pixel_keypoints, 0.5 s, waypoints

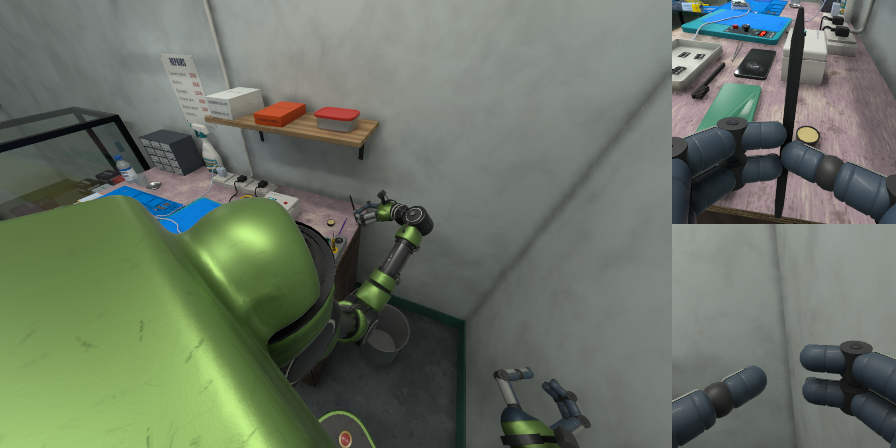R 403 299 442, 61 -57 54, 79 41 -46, 20, tips 0 -19 129, 12 18 131, -12 18 131. L 72 -41 835, -91 5 42, 30 -62 73, 0, tips 0 7 128, 12 -8 132, -12 -8 132. Base. Head 59 41. Camera 1279, 0 -75 -66

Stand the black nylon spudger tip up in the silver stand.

R693824500692715497712734503t500500500i500500500m500500500 L549486460516480439515485438t500497498i500503499m500503499 B500500500
